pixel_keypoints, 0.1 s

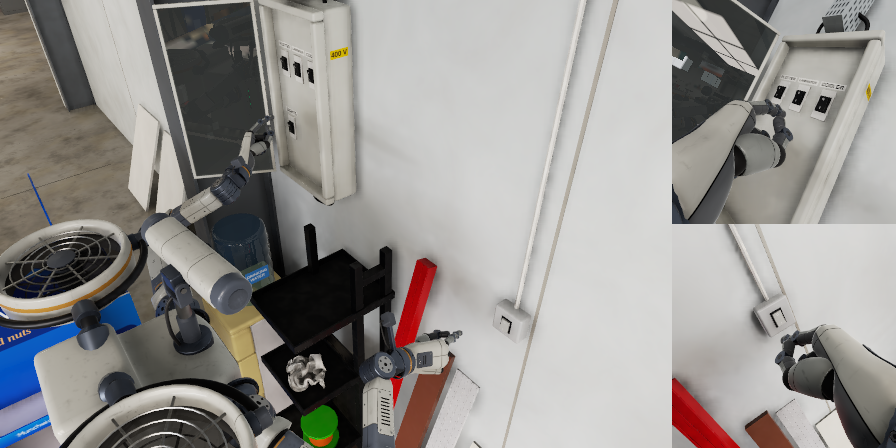R 234 272 1230, 24 -9 97, 97 1 -24, 0, tips 33 78 94, 28 106 124, 5 40 64, -10 38 59, -22 38 55. L -159 -237 1425, 85 -28 44, 42 87 -26, 0, tips 33 -78 94, 29 -109 121, 6 -40 64, -10 -38 59, -22 -37 55. Camera 2412, -5 -81 -58

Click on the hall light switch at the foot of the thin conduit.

R594696503594670502602670502t500501500i500503498m500500500r500500500l500500500 L402385500444377500441368500t500499500i500500500m500500500r500500500l500500500
